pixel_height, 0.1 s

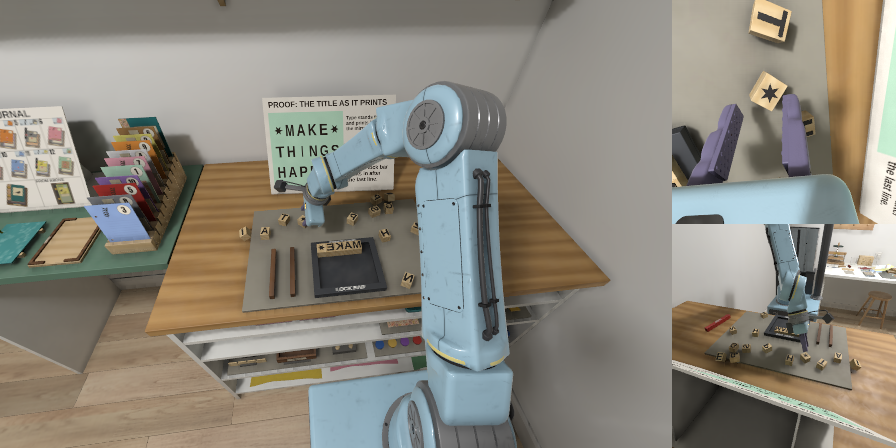R -89 551 583, -39 87 29, -13 -37 92, 37. Camera 621, 0 72 69, 100 0 0

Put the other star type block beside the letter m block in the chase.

R301208067496469471500
